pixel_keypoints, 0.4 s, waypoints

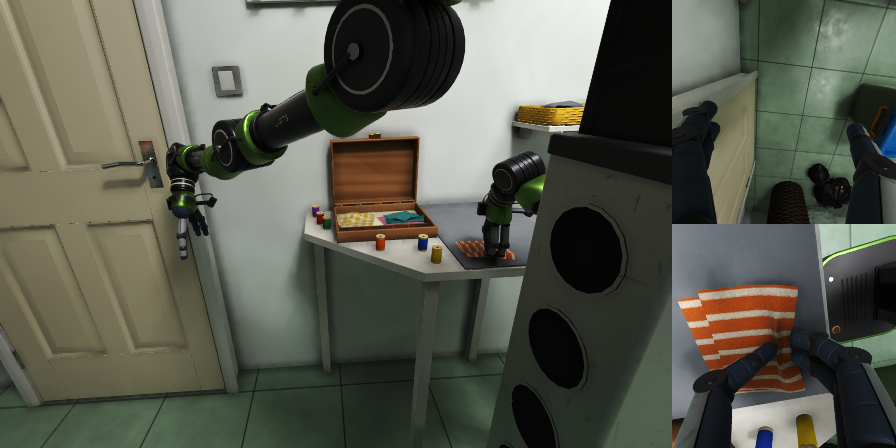R 401 70 822, 4 92 39, -10 39 -92, 14, tips 0 -16 145, 12 14 146, -12 14 146. L -407 51 905, 4 92 38, 7 38 -92, 126, tips 0 75 145, 12 -74 147, -12 -74 147. Base. Camera 1200, -4 -92 -39

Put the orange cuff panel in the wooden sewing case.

R659473509650534502653541513t500505500i500494500m500494500 L348466500 B500500500
